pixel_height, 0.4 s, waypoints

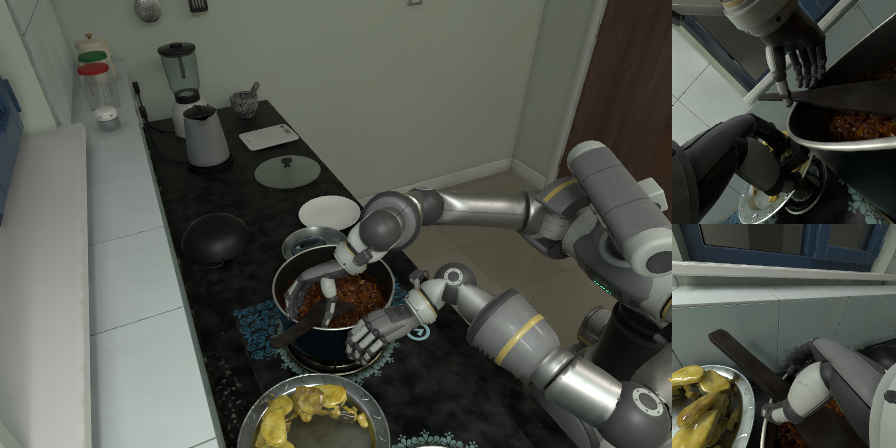R -69 627 575, -21 80 -56, -95 -3 30, 49, tips 13 8 104, 18 70 105, 4 70 105, -11 71 102, -23 72 92. L 28 677 539, -44 88 -18, 81 47 34, 35, tips 13 -18 104, 18 -65 105, 3 -65 105, -10 -59 102, -23 -61 92. Camera 877, -2 59 81, 100 3 0

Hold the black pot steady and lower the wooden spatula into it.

R308310264500500500511t500493500i500507500m500507500r500507500l500506499 L363349202500500499487t501500500i500499500m499500500r500500500l500500500
